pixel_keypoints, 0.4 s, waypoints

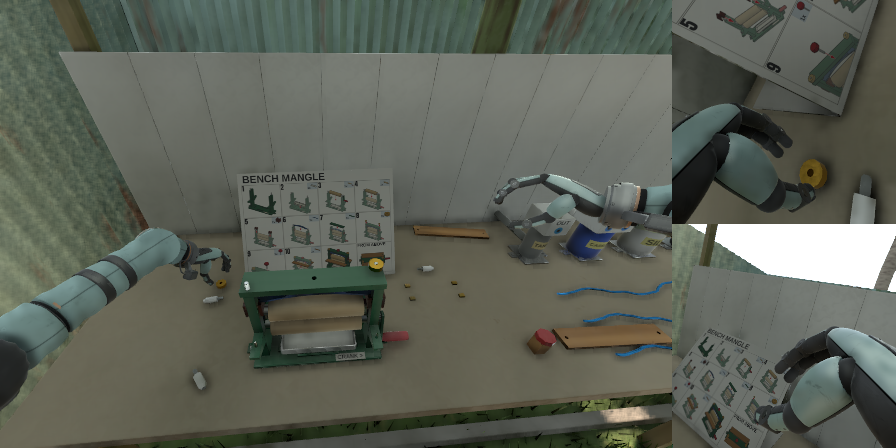R 297 -22 440, -72 45 53, -28 -89 37, 36, tips 12 15 105, 18 64 105, 3 64 105. L -327 142 712, -1 81 59, -43 53 -73, 40, tips 13 -13 104, 18 -66 105, 3 -66 105. Base. Camera 578, 1 -81 -58

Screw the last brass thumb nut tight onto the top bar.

R758422500679501500662459500t500499500i500500500m500500500 L373539525376600518393575525t500500500i500500500m500500500 B500500500
